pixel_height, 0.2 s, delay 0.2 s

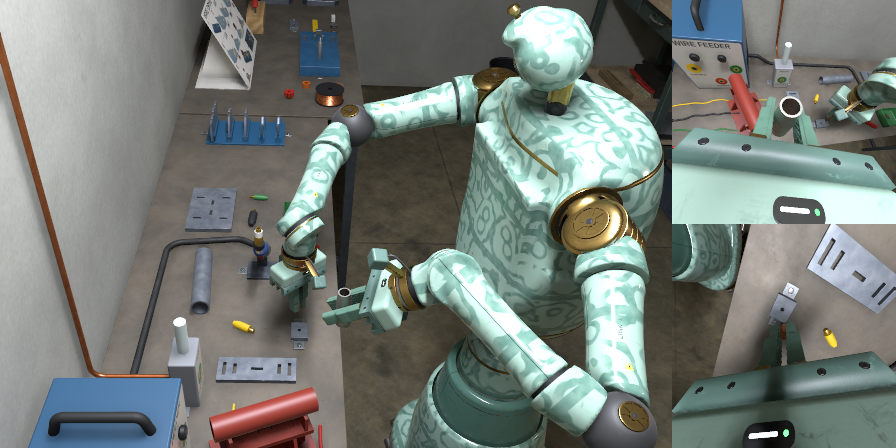R -28 978 965, 0 100 0, -74 0 -67, 8. L 37 756 734, -80 57 19, 23 0 97, 24. Base. Camera 1067, 3 62 78, 100 -5 0

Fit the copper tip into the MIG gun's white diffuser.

R292266180500466500492 L333309312500500500490 B500500500
